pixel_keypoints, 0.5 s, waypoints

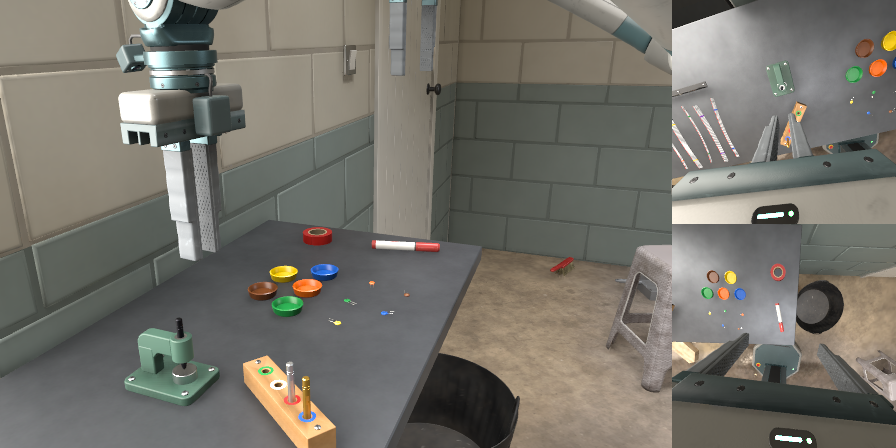R 142 -291 1026, 2 95 32, 49 -29 82, 128. L -148 22 607, 2 95 31, 49 -28 83, 18. Camera 410, -1 -95 -32

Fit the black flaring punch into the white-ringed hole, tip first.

R577160500559268500590261500 L330459578352597572328615576
